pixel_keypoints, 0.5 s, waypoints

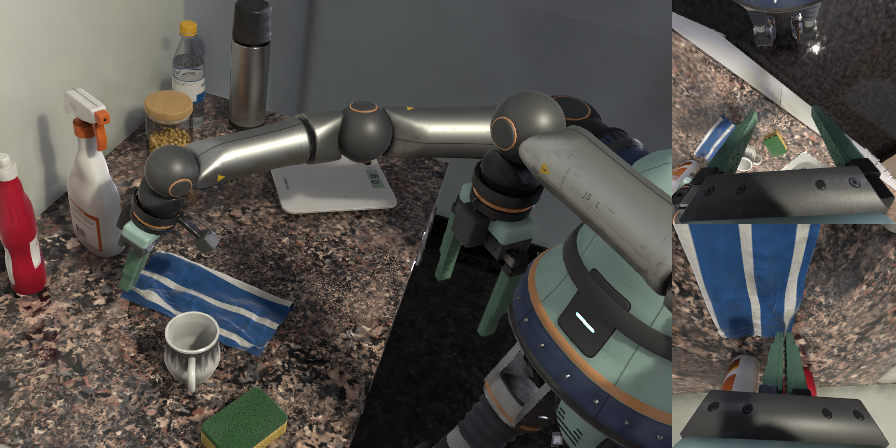R -310 84 1009, -43 67 61, -35 49 -80, 2. L 149 83 774, -13 76 64, 42 62 -66, 80. Camera 1684, 13 -76 -64

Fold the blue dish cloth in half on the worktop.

R313505502301573509285596494 L657487500
